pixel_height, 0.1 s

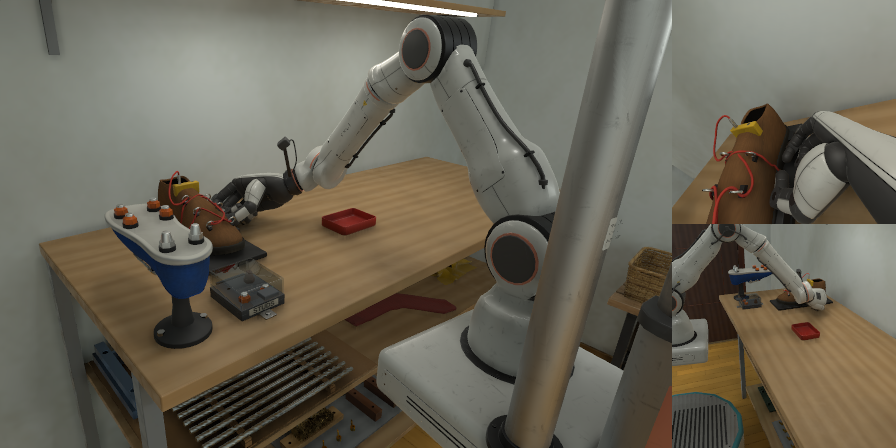R -267 410 1004, -63 54 -56, -64 6 77, 6, tips 24 47 154, 25 87 157, 9 62 105, -14 57 94, -30 55 85. Base. Camera 445, 2 37 93, 100 -4 0

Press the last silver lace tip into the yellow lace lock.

R214220036500500500499t500500501i500500500m500500500r500500500l500500500 B500500500
